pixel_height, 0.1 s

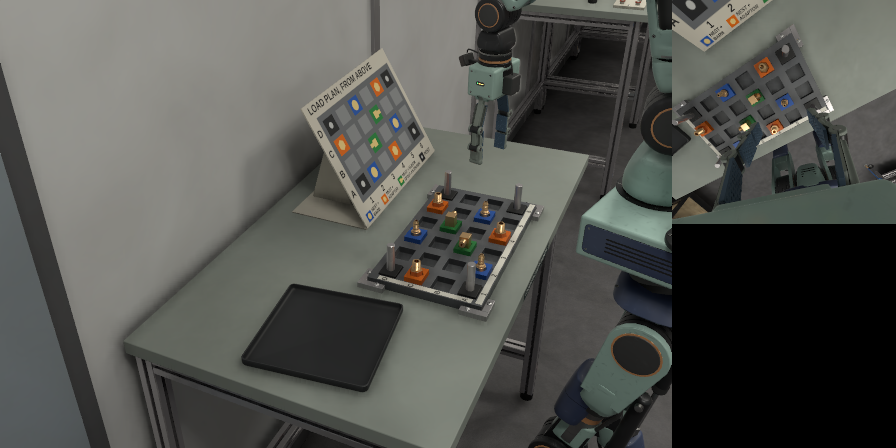R 292 678 1381, 1 100 -1, 67 0 74, 80. Base. Camera 871, -2 53 85, 100 4 0

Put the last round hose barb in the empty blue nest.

done
